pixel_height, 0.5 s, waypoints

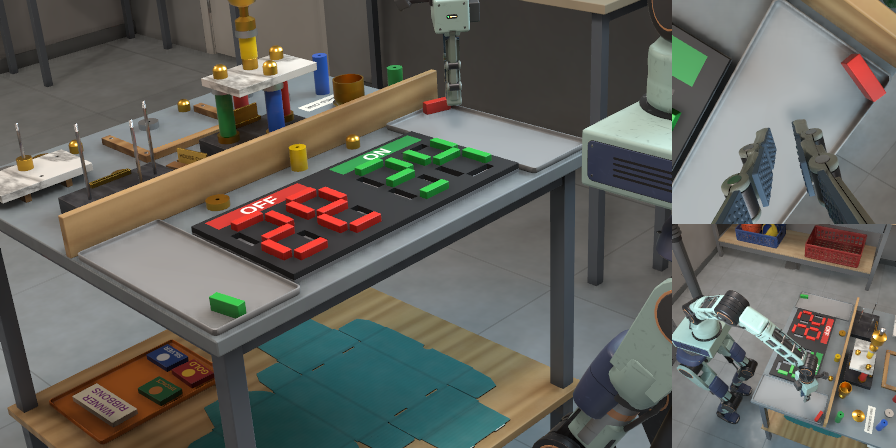R 156 673 1917, 1 100 3, 0 -3 100, 20. Base. Camera 750, -4 43 90, 100 8 0

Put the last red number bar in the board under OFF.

R442078068503453501500 B500500500
